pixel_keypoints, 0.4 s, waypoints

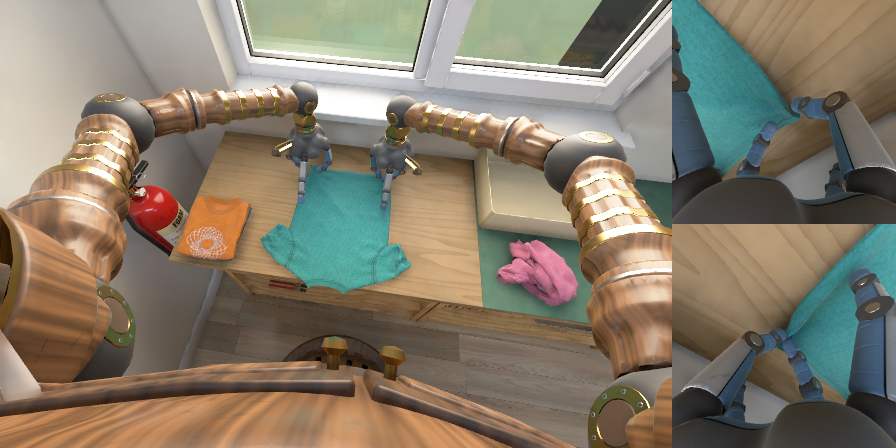R 173 -161 1033, 0 47 88, -99 -14 8, 0, tips 0 -10 181, 116 0 177, 0 9 179, -116 0 177. L -87 -196 1033, 0 46 89, -99 -14 7, 37, tips 0 28 179, 146 0 157, 0 -28 179, -144 0 160. Base. Camera 1709, 0 -47 -88

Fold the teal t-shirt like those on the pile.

R554394500t500531478i500500500m500462469r500500500 L470385446463421452483424451t500500500i500500500m500500500r498500498
